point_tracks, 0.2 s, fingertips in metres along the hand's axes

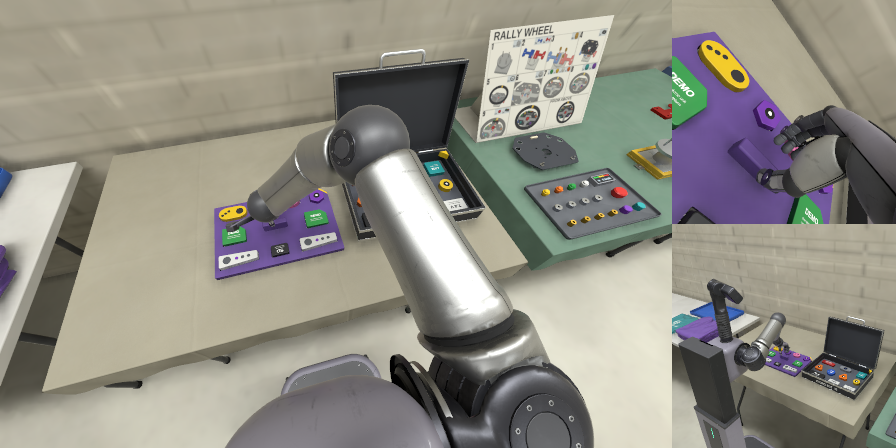R -181 -19 717, 0 54 84, -26 -81 52, 31, tips 12 18 105, 17 61 106, 3 61 106, -10 62 102. Base. Head -14 57. Camera 663, 0 -54 -84
0: (259.8, 188.0, 0.616)
1: (271.4, 223.5, 0.704)
2: (269.2, 209.0, 0.730)
3 thumb: (0.012, 0.018, 0.105)
4 index: (0.017, 0.061, 0.106)
5 middle: (0.003, 0.061, 0.106)
6 ring: (-0.010, 0.062, 0.102)
base: (0.000, 0.000, 0.000)
head: (-0.250, 0.999)

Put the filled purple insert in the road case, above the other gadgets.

0: (259.9, 188.1, 0.616)
1: (271.5, 223.5, 0.704)
2: (269.2, 209.0, 0.730)
